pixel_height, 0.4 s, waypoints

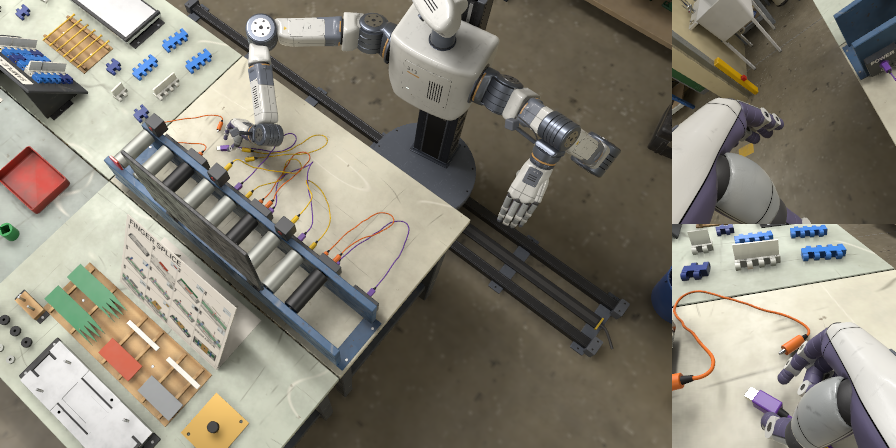R -417 1843 1050, -58 79 -19, -31 0 95, 17, tips 15 24 124, 15 70 126, 7 43 74, -10 41 65, -21 39 59. L 392 1463 657, 0 100 0, 52 0 85, 96, tips 15 12 123, 21 -106 124, 4 -106 125, -13 -107 122, -28 -104 102. Base. Camera 1880, -3 93 38, 100 3 0

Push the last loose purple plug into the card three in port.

R227143029500500500496t500504500i500495500m500500500r500499501l500500499 L512199417
